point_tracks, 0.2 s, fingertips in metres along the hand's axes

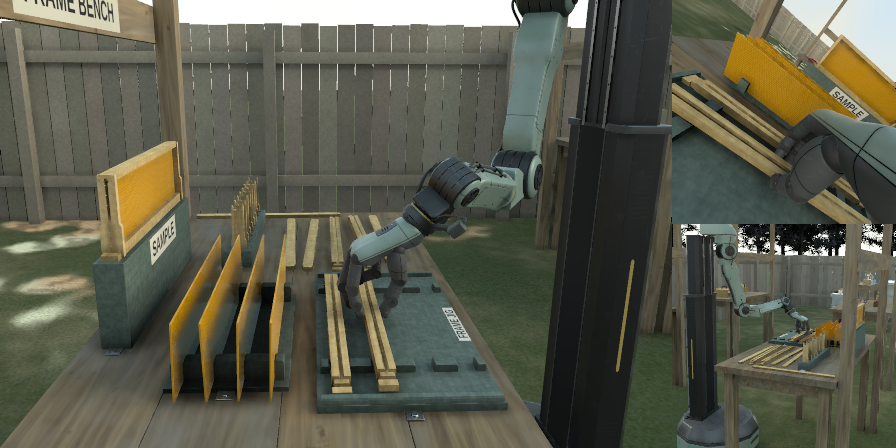R 61 147 1027, -9 96 25, -100 -7 -6, 22, tips 20 34 148, 31 75 150, 8 75 150, -14 51 68. Base. Camera 440, 0 -97 -26
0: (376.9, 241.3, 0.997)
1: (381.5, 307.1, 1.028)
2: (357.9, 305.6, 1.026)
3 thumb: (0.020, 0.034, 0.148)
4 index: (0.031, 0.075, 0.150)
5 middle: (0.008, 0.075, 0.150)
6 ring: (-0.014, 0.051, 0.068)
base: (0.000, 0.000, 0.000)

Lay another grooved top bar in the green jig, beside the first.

0: (376.9, 246.4, 0.999)
1: (377.2, 311.7, 1.030)
2: (362.0, 310.7, 1.028)
3 thumb: (0.022, 0.050, 0.144)
4 index: (0.030, 0.065, 0.148)
5 middle: (0.008, 0.069, 0.147)
6 ring: (-0.014, 0.050, 0.068)
